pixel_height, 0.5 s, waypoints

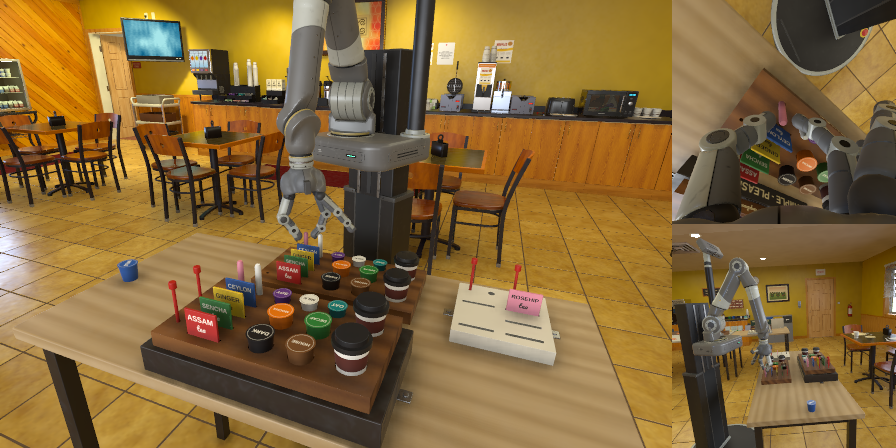R -75 385 950, 5 100 1, 96 -5 27, 21, tips 0 -23 176, 30 118 163, 0 21 178, -30 116 164. Base. Camera 478, 0 36 93, 100 -1 0

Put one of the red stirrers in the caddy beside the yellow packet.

R309213143500500500504t500498500i500506495m500502500r500509493 B500500500
